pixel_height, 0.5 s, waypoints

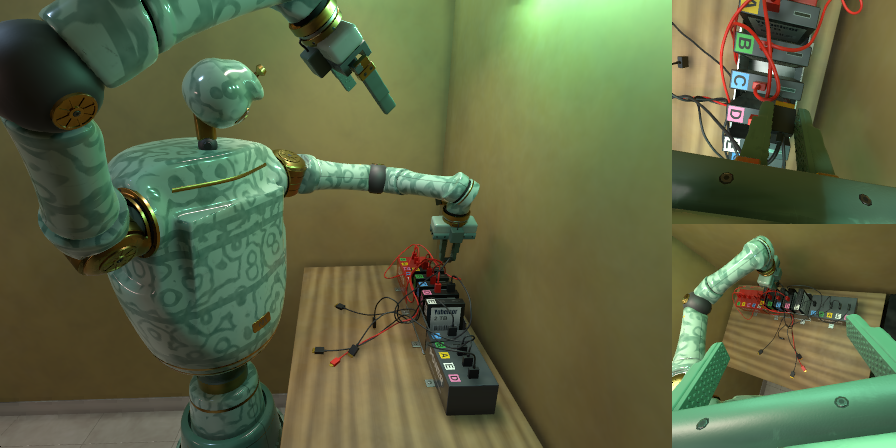R 47 8 632, 53 69 49, 44 27 -86, 110. L 304 450 964, -1 97 25, 100 1 -1, 21. Base. Camera 700, -1 34 94, 100 2 0

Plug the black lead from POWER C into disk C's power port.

R365091692 L451260228457503503479 B500500500
